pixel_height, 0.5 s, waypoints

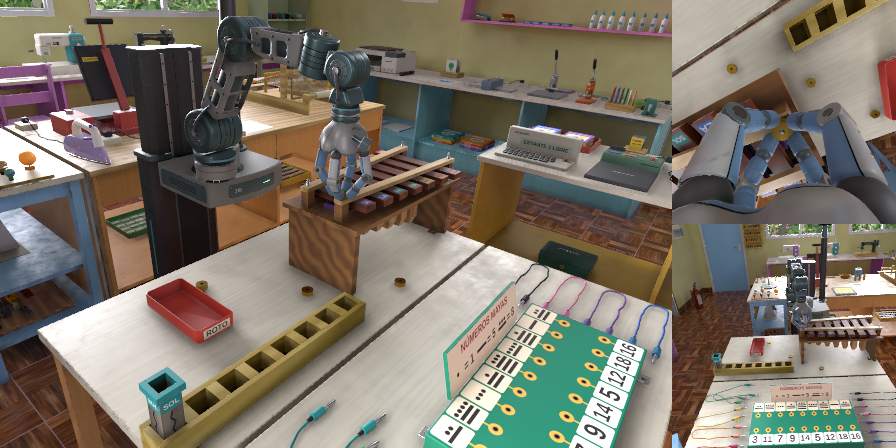R 31 387 973, 0 100 1, -93 0 37, 21, tips 0 -20 156, 18 0 155, 0 19 156, -23 0 158. Base. Camera 642, 2 44 90, 100 -5 0

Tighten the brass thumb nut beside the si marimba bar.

R341189255500501500509t500496500i505500500m500505500r495500500 B501500500
